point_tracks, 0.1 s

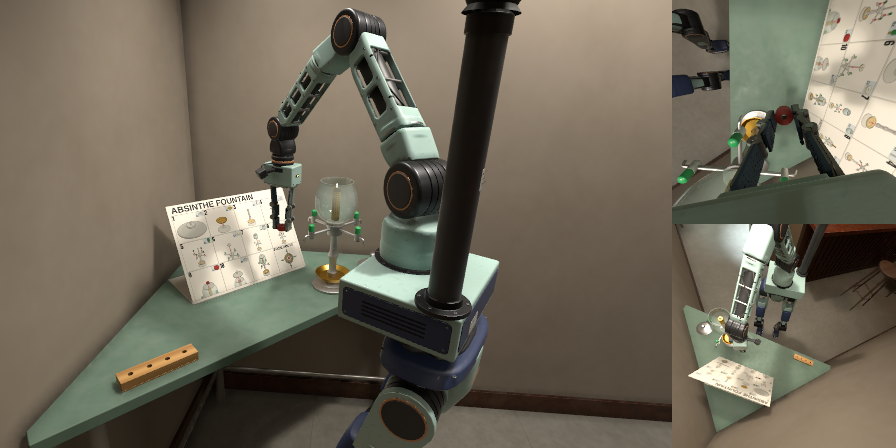R -163 -4 1207, -6 93 36, -92 -19 35, 29. Base. Camera 658, 5 -94 -35
0: (281.5, 183.3, 1.165)
1: (288.2, 223.2, 1.199)
2: (274.1, 220.2, 1.216)
base: (0.000, 0.000, 0.000)

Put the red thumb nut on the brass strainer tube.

0: (287.7, 166.4, 1.151)
1: (290.2, 206.5, 1.190)
2: (283.8, 205.3, 1.197)
